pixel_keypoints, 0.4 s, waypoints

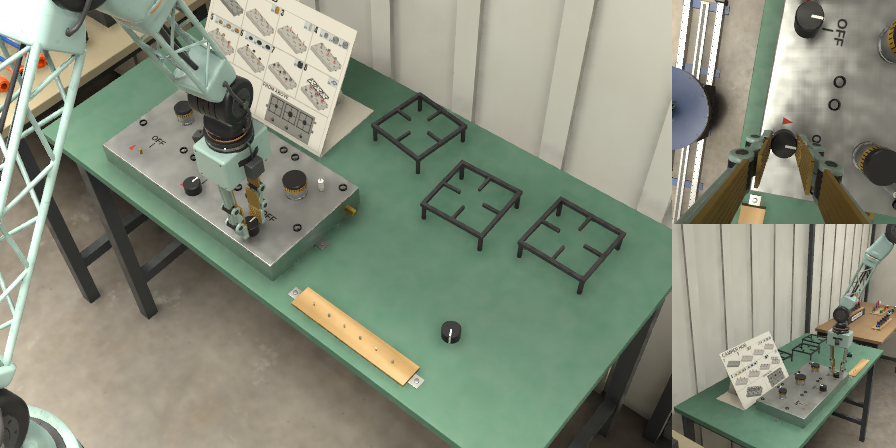R -176 -9 1756, 6 63 78, 63 -63 46, 36. Camera 1435, -6 -63 -78

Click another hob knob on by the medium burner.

R404440506406509507420487504
